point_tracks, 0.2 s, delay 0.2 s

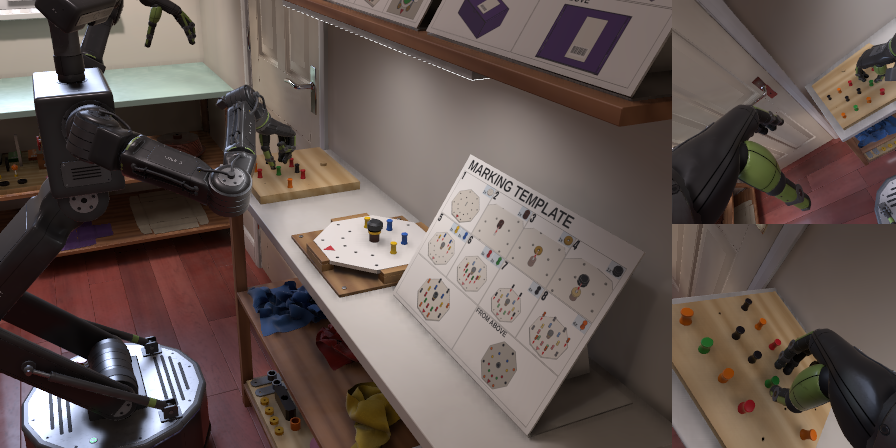R -154 -168 1824, 6 88 47, 67 -39 64, 21, tips 15 29 125, 24 65 125, 7 65 125, -10 40 66, -22 39 60. L -446 -491 1854, 0 91 42, -92 16 -35, 96, tips 15 12 123, 21 -106 124, 4 -106 125, -13 -107 122, -28 -104 102. Base. Camera 685, 0 -91 -42
0: (272.2, 116.4, 1.768)
1: (271.3, 162.2, 1.811)
2: (282.5, 157.1, 1.837)
3: (0.015, 0.029, 0.125)
4: (0.024, 0.065, 0.125)
5: (0.007, 0.065, 0.125)
6: (-0.010, 0.040, 0.066)
7: (-0.022, 0.039, 0.060)
10: (164.4, -6.2, 1.803)
11: (147.1, 42.0, 1.834)
12: (190.6, 39.0, 1.874)
13: (0.015, 0.012, 0.123)
14: (0.021, -0.106, 0.124)
15: (0.004, -0.106, 0.125)
16: (-0.013, -0.107, 0.122)
17: (-0.028, -0.104, 0.102)
base: (0.000, 0.000, 0.000)

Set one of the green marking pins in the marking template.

0: (272.2, 121.6, 1.774)
1: (272.8, 166.5, 1.821)
2: (281.1, 162.6, 1.841)
3: (0.015, 0.035, 0.125)
4: (0.024, 0.060, 0.125)
5: (0.007, 0.060, 0.125)
7: (-0.021, 0.039, 0.060)
10: (164.4, -6.2, 1.803)
11: (147.1, 42.1, 1.834)
12: (190.6, 39.0, 1.874)
